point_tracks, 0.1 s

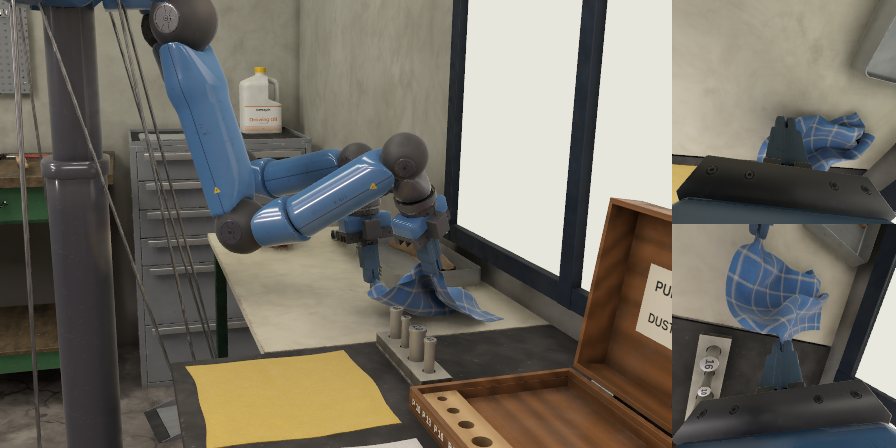R 167 70 1279, 26 80 55, 65 -56 51, 2. L 69 101 1432, 12 98 14, 94 -16 29, 2. Base. Camera 1289, 1 -97 -23
0: (417.0, 207.8, 1.214)
1: (427.1, 267.2, 1.273)
2: (434.5, 259.6, 1.285)
10: (363.0, 214.2, 1.416)
11: (375.4, 273.7, 1.436)
12: (364.8, 275.7, 1.429)
base: (0.000, 0.000, 0.000)

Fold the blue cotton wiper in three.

0: (408.5, 202.8, 1.215)
1: (420.8, 262.2, 1.274)
2: (428.3, 255.6, 1.283)
10: (355.8, 202.4, 1.430)
11: (370.9, 261.1, 1.446)
12: (361.5, 263.3, 1.441)
